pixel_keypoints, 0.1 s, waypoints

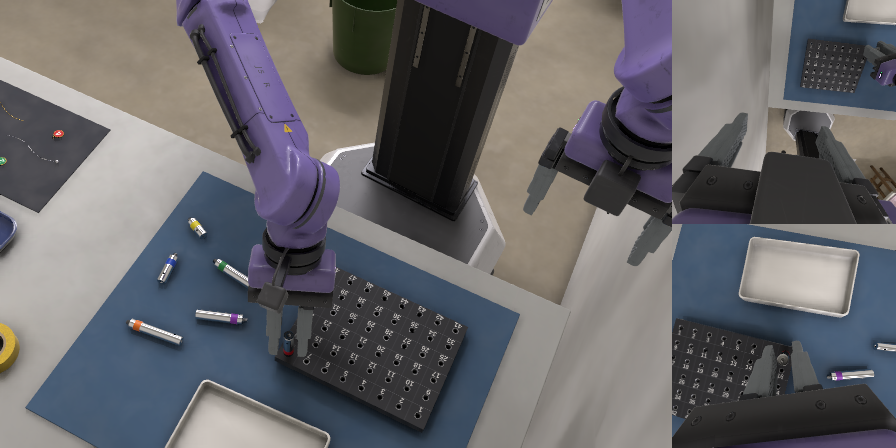R -57 140 927, -8 84 54, -100 -7 -3, 23. L 235 -2 722, -6 54 84, -86 -46 23, 94. Camera 912, 6 -54 -84

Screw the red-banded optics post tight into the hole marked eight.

R426561492467658507437688492 L798376500
